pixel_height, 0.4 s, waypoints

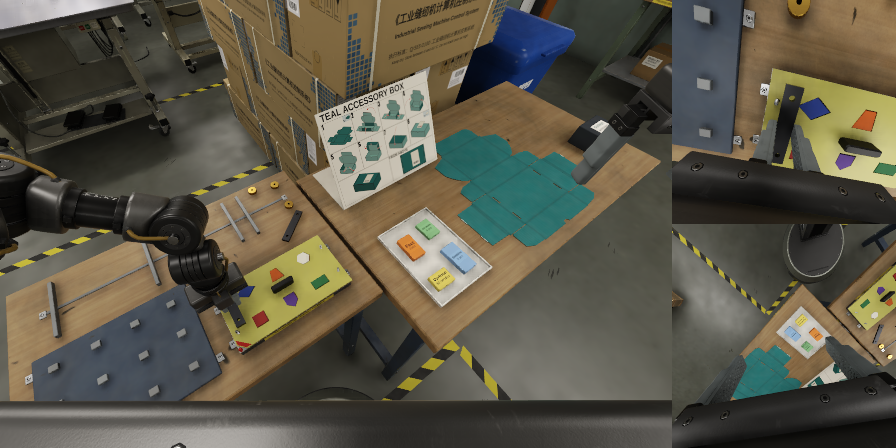R 362 256 260, 0 100 0, -100 0 0, 110. L -251 679 254, 0 100 0, 83 0 56, 22. Base. Head 0 54. Camera 740, 0 81 58, 100 0 0

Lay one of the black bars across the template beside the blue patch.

R632171484 L230303058500499500490 B500500500
